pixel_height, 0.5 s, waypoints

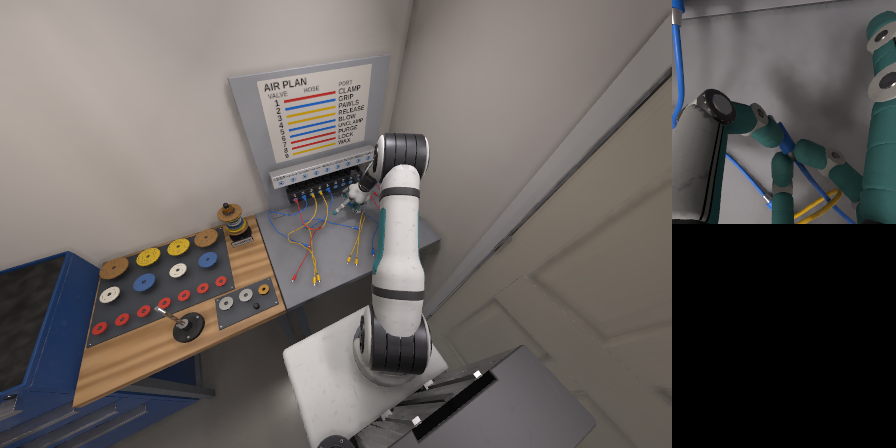R 69 765 763, -34 92 21, 78 40 -47, 15, tips 0 -15 130, 93 -31 143, 10 12 132, -10 12 131, -98 -32 141. Base. Camera 820, 0 77 64, 100 0 0

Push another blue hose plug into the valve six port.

R349204056500500500498t500500500i500500500m498500499r502500499l496498497 B500500500
